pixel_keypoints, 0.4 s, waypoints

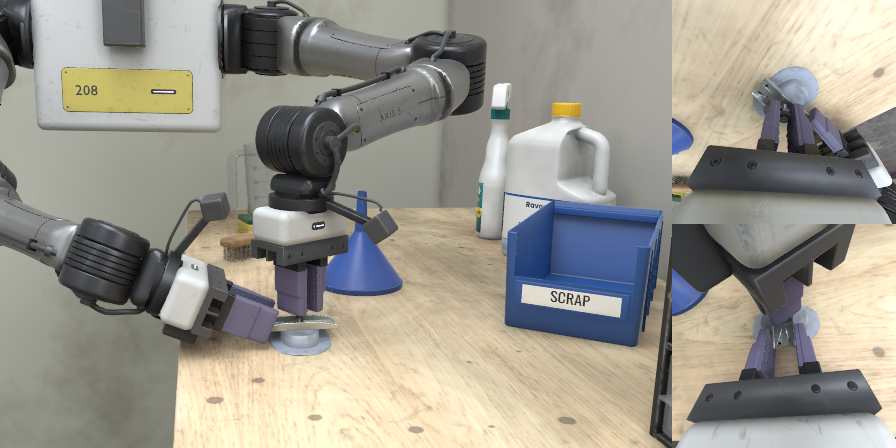R -82 103 782, 89 37 26, 20 19 -96, 27. L -39 83 787, -2 98 19, -71 12 -70, 13. Camera 277, 2 -98 -19

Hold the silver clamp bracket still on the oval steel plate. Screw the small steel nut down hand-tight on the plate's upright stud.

R319581500422630497426648503 L464454503452618506474612499
